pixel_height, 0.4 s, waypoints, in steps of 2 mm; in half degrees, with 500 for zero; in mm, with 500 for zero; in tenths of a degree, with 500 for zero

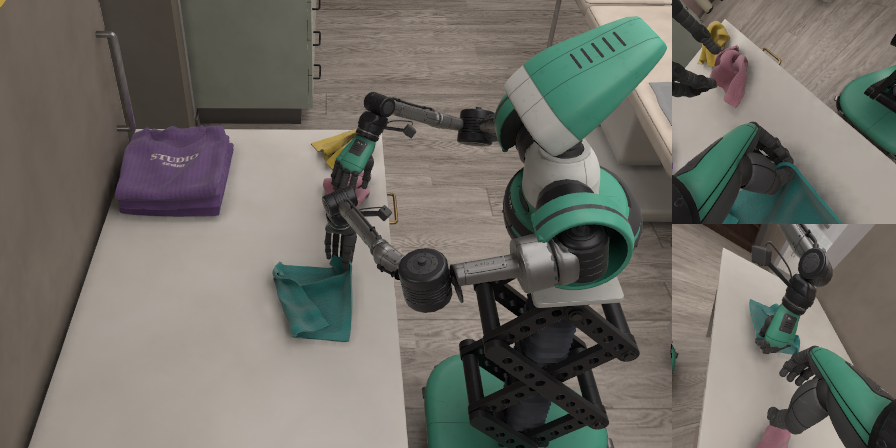R 63 1199 1461, -1 100 -1, -58 -1 -81, 47, tips 15 16 124, 21 78 126, 4 78 126, -13 78 122, -28 80 109. L 35 1297 1300, -5 93 -37, -11 -37 -92, 3, tips 15 -38 124, 21 -54 126, 4 -58 125, -14 -59 123, -30 -60 111. Base. Camera 2139, 1 67 74, 100 -1 0

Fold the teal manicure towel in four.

R356190470500501500501t500500500i500499500m500499500r500500500l500500500 L345263421500500500547t500523500i500476500m500479500r501481499l502480499 B500500500
